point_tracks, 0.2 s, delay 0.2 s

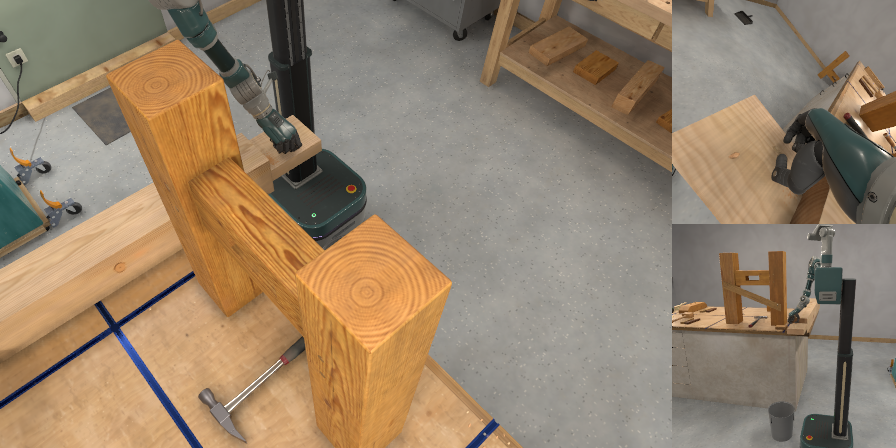R -150 -224 1616, -3 56 83, 87 43 -26, 9, tips 18 30 106, 18 64 108, 6 44 74, -10 40 66, -22 39 60. Camera 2204, -1 -57 -82
0: (281.8, 117.8, 1.517)
1: (279.8, 145.0, 1.620)
2: (288.1, 148.9, 1.612)
3: (0.018, 0.030, 0.106)
4: (0.018, 0.064, 0.108)
5: (0.006, 0.044, 0.074)
6: (-0.010, 0.040, 0.066)
7: (-0.022, 0.039, 0.060)

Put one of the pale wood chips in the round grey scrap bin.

0: (282.9, 120.1, 1.524)
1: (281.0, 147.0, 1.628)
2: (289.2, 150.9, 1.620)
3: (0.018, 0.029, 0.106)
5: (0.006, 0.043, 0.074)
7: (-0.021, 0.039, 0.060)
